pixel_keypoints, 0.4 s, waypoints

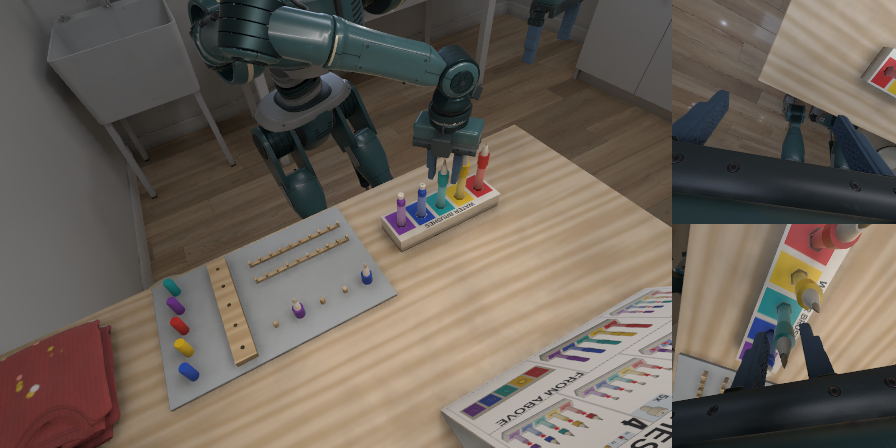R 208 -97 729, 14 65 75, 89 26 -39, 33. L 425 -361 757, 14 64 75, -77 55 -32, 110. Base. Camera 640, -14 -64 -75

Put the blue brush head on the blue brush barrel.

R611289401590387400619377428 L727137500 B500500500
